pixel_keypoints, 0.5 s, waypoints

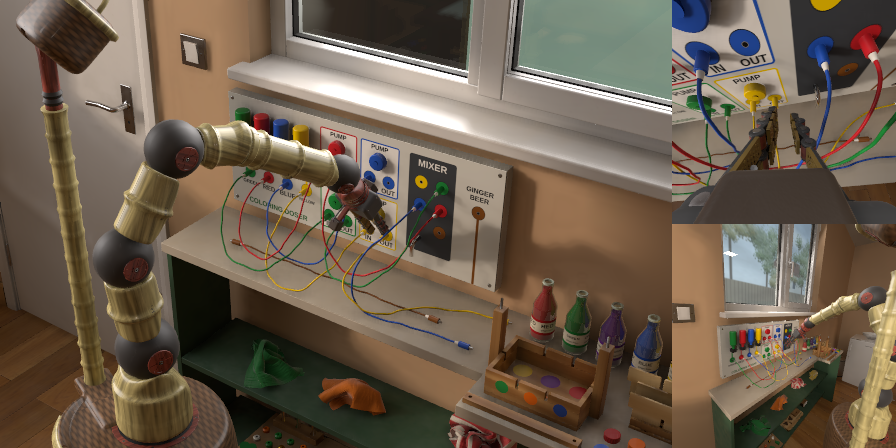R 99 5 2321, 32 40 86, 76 43 -48, 20. Base. Camera 1346, 0 -87 -50

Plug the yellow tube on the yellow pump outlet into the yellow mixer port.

R561401450572446446581461442 B500500500
